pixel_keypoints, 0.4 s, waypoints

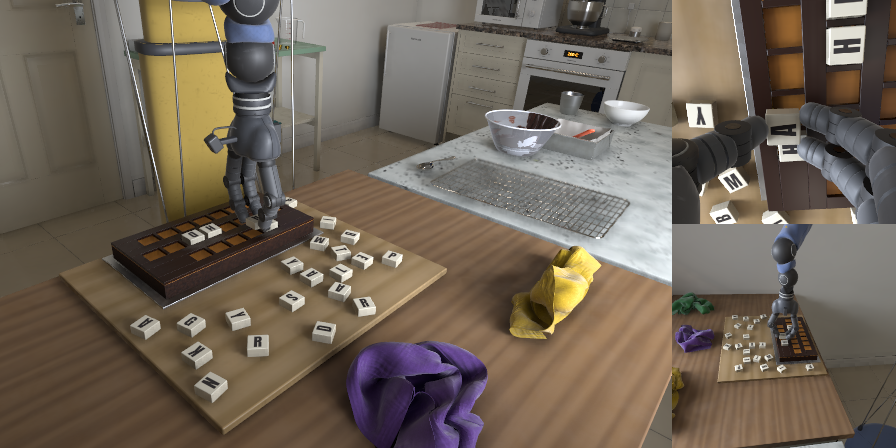R -138 -19 874, -3 89 45, -64 -36 68, 23, tips 0 -24 177, 15 21 178, -15 22 179. Base. Camera 475, 4 -89 -46

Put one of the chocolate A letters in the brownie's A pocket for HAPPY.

R416385500423487506414479494t500506498i500497498m500495498 B500500500
